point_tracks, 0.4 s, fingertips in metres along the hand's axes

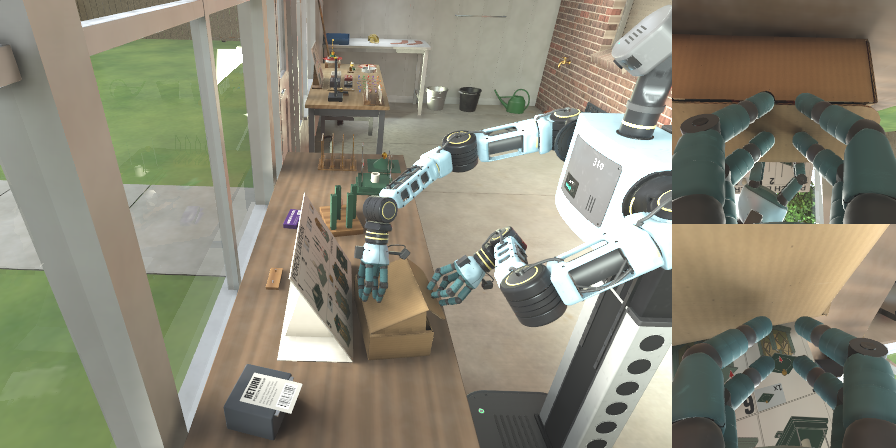R 88 181 1113, -10 99 7, 18 9 -98, 17, tips 19 -17 132, 19 16 131, -19 16 131, -19 -16 131. L 270 185 1153, -75 61 26, 13 52 -85, 16, tips 18 16 131, 19 -16 131, -19 -16 131, -19 16 131. Base. Camera 864, 2 -86 -51
0: (374.7, 247.5, 1.104)
1: (367.7, 292.0, 1.131)
2: (371.4, 295.6, 1.095)
3 thumb: (0.019, -0.017, 0.132)
4 index: (0.019, 0.016, 0.131)
5 middle: (-0.019, 0.016, 0.131)
6 ring: (-0.019, -0.016, 0.131)
10: (474.2, 266.2, 1.122)
11: (438.9, 297.2, 1.138)
12: (434.5, 288.4, 1.168)
13 thumb: (0.018, 0.016, 0.131)
14 index: (0.019, -0.016, 0.131)
15 middle: (-0.019, -0.016, 0.131)
16 ring: (-0.019, 0.016, 0.131)
base: (0.000, 0.000, 0.000)

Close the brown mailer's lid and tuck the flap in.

0: (363.3, 256.5, 1.103)
1: (351.4, 299.0, 1.135)
2: (354.9, 303.8, 1.099)
3 thumb: (0.019, -0.016, 0.132)
4 index: (0.019, 0.015, 0.131)
10: (473.8, 266.4, 1.122)
11: (438.6, 297.4, 1.138)
12: (434.2, 288.7, 1.168)
13 thumb: (0.018, 0.016, 0.132)
14 index: (0.019, -0.015, 0.131)
15 middle: (-0.019, -0.018, 0.132)
16 ring: (-0.019, 0.015, 0.131)
